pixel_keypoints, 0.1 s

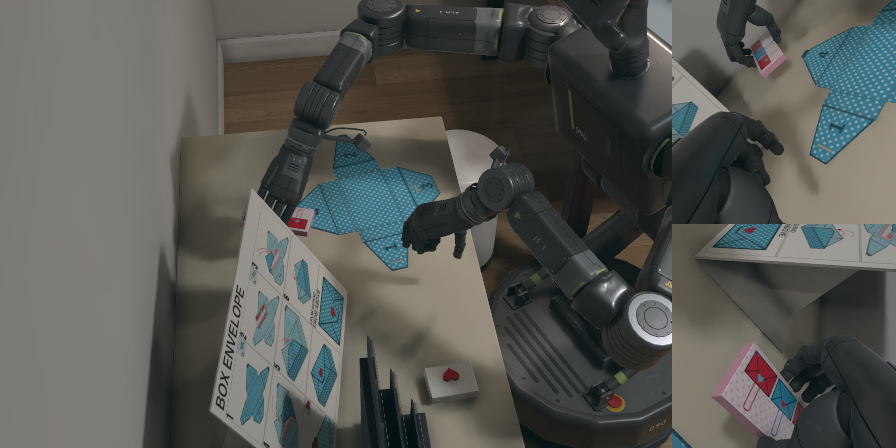R -106 -18 1766, -34 58 74, -19 73 -66, 53, tips 15 15 124, 20 83 126, 4 82 126, -12 77 122, -28 79 109. L 169 41 1679, -2 67 74, 97 19 -15, 52, tips 15 0 124, 16 -92 125, 6 -44 74, -10 -40 66, -21 -39 60. Camera 1352, -3 -68 -73

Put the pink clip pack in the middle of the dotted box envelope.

R486415507476454507461483515t500514498i500495500m500490499r500500500l500500500 L600463500609537501578528499t500488487i500514483m500500501r500500500l500500500
